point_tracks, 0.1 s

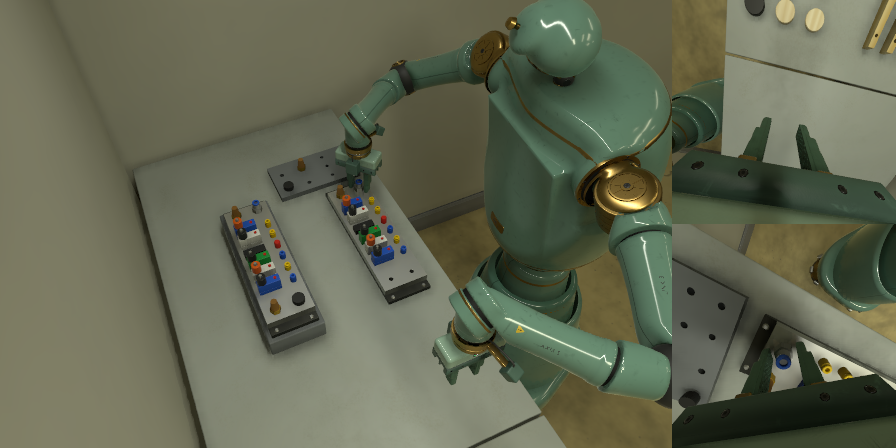R 62 -104 1511, 5 66 75, 89 31 -33, 34. L 225 262 1001, 5 66 75, -92 33 -22, 36. Camera 1920, -5 -66 -75
0: (357.3, 150.2, 1.421)
1: (349.2, 181.2, 1.520)
2: (367.4, 186.9, 1.502)
10: (470.3, 336.5, 0.911)
11: (447.9, 376.9, 0.995)
12: (475.4, 364.8, 1.007)

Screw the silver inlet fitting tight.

0: (357.2, 150.3, 1.421)
1: (354.8, 183.0, 1.514)
2: (361.5, 185.1, 1.508)
10: (470.2, 336.6, 0.911)
11: (447.9, 377.0, 0.995)
12: (475.3, 364.9, 1.007)
